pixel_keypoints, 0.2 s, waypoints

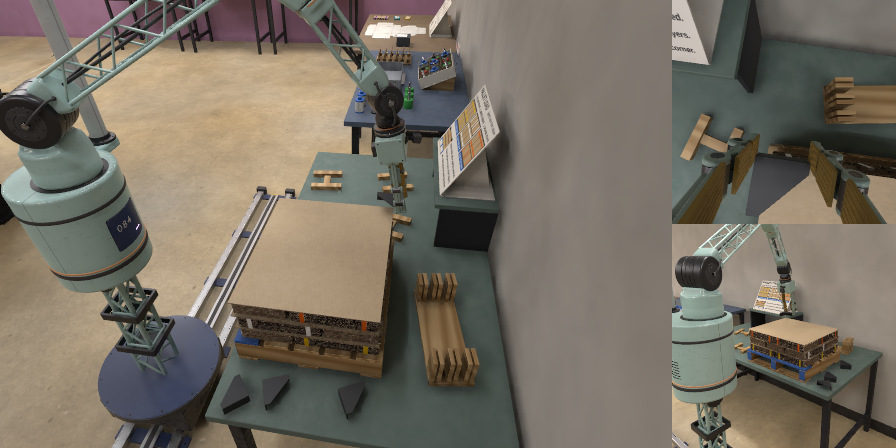R 211 -82 1308, 23 78 58, -18 62 -76, 71. Base. Camera 1055, -3 -78 -63

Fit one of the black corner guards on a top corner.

R556429516563464512562486518 B500500500
